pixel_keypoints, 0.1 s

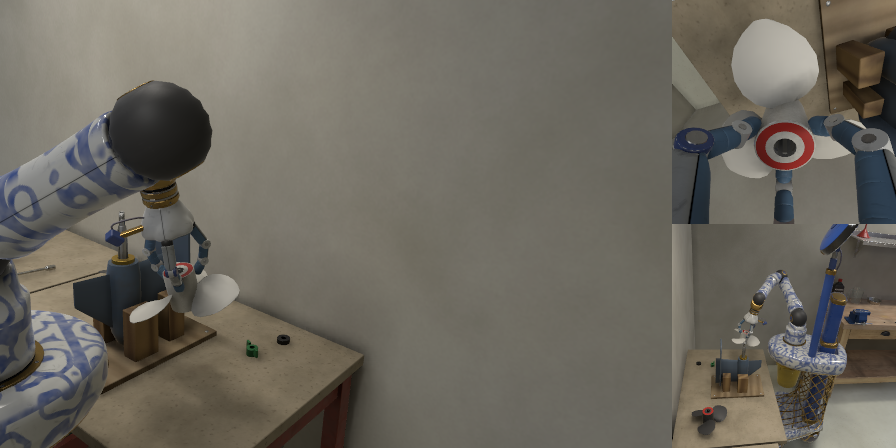R -284 92 910, 6 88 48, -17 -46 87, 50, tips 0 -33 146, 30 18 146, -27 15 146. Base. Camera 635, 9 -95 -29

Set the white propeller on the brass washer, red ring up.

R321442495336541509340517494t500518494i479486491m519489491 B500500500
